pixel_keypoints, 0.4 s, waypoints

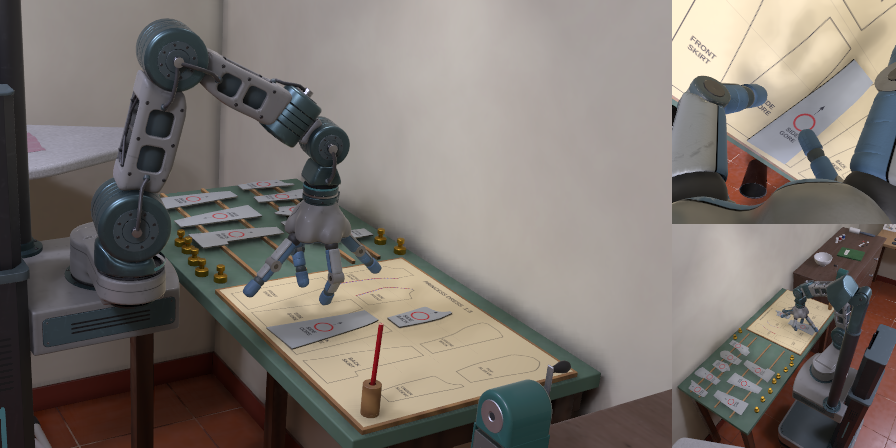R -37 108 1721, -7 93 36, 52 34 -79, 55, tips 0 -37 158, 124 0 138, 0 37 157, -124 0 138. Base. Camera 770, 7 -93 -35

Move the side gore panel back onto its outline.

R495514476478600478503627475t500500500i499500500m500500500r500500500 B500500500
